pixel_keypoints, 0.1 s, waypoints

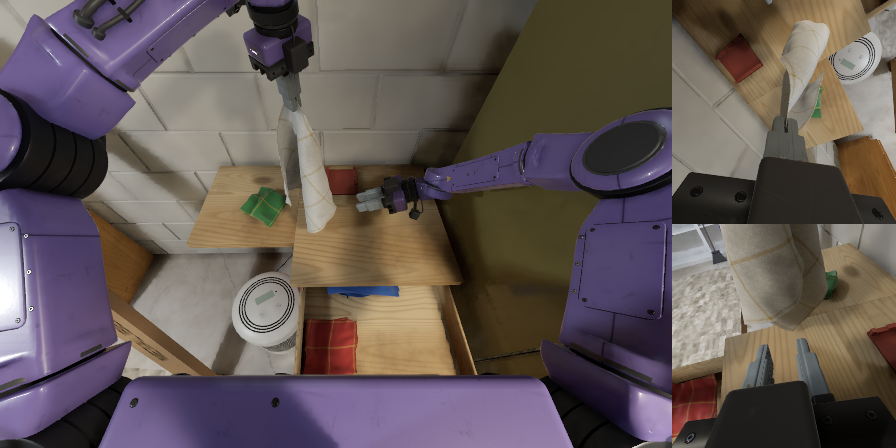R 75 -63 651, -90 19 40, 9 -81 58, 28. L -86 -241 439, 0 40 92, -69 66 -28, 2. Base. Head 0 54. Camera 1530, 0 -58 -81

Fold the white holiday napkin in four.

R565453496523478498524459498 L441206500453319501459313498 B500500500 E500499
